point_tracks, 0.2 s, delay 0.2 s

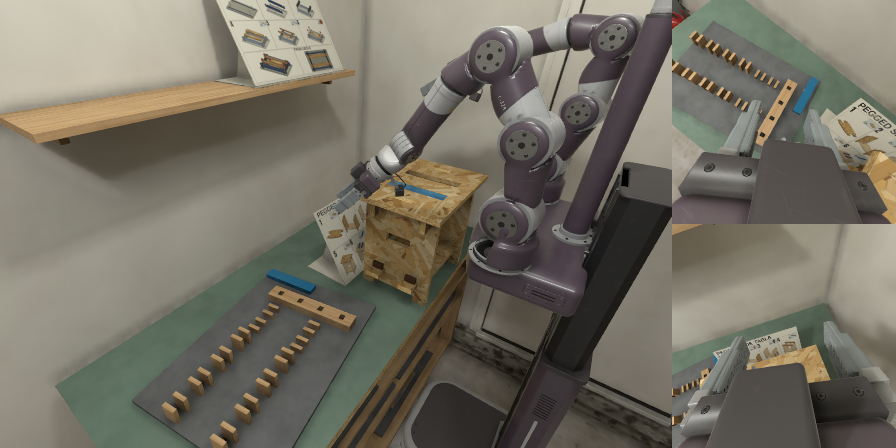R 328 -452 1149, -58 14 80, 73 -35 58, 94. L 15 -62 934, -69 56 46, 13 -53 84, 55. Base. Camera 1678, 0 -85 -52
0: (464.7, 70.0, 1.053)
1: (423.2, 89.9, 1.116)
2: (442.4, 85.7, 1.183)
10: (373.4, 172.7, 0.878)
11: (342.1, 193.9, 0.965)
12: (338.8, 207.0, 0.902)
base: (0.000, 0.000, 0.000)

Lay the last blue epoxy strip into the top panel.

0: (466.5, 69.5, 1.047)
1: (424.6, 89.5, 1.111)
2: (443.8, 85.2, 1.177)
10: (374.5, 172.8, 0.873)
11: (342.9, 193.9, 0.960)
12: (339.6, 207.3, 0.897)
base: (0.013, -0.009, 0.002)
